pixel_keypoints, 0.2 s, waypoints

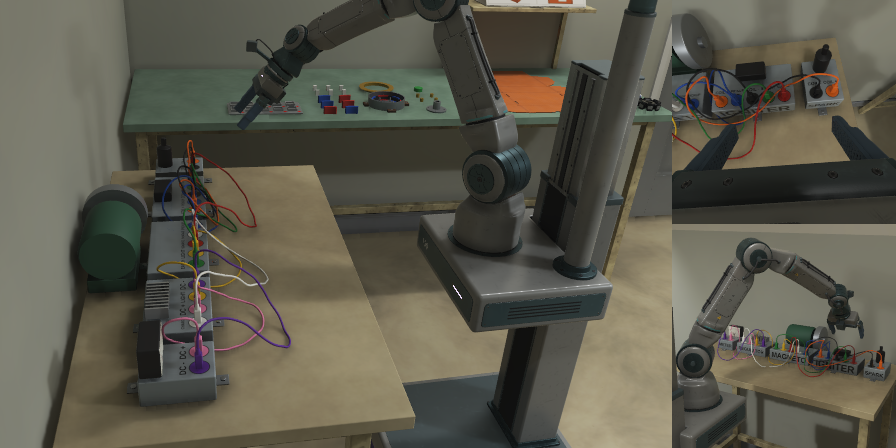R -227 -262 1641, -67 70 25, -18 -48 86, 110. Base. Camera 1580, 5 -88 -48

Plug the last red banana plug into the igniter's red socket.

done
